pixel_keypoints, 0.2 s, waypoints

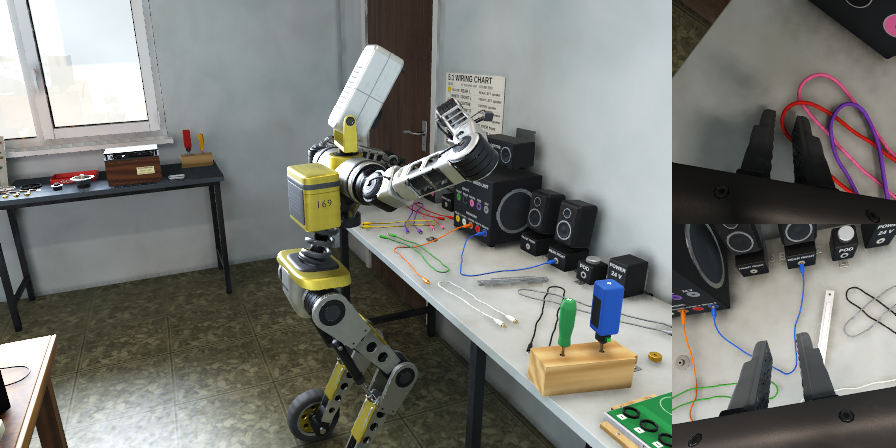R 420 -155 1500, 56 68 48, 40 29 -87, 23. L 305 -125 2345, 38 72 58, 66 22 -71, 17. Base. Camera 698, -4 -94 -33

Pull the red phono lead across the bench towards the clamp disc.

R627370501 L559434504571465504564463504 B500500500
